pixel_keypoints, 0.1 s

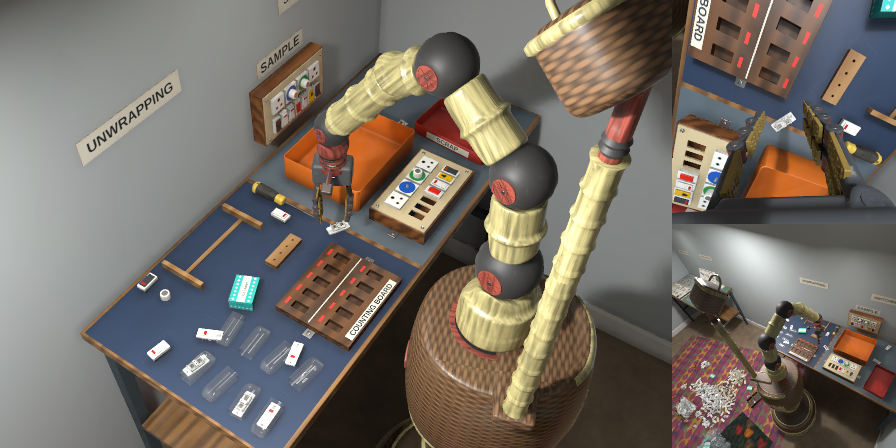R -6 -28 1819, 1 66 75, -99 -9 8, 56. Base. Camera 1474, 0 -66 -75

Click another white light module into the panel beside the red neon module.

R472451484489503486458503482 B500500500
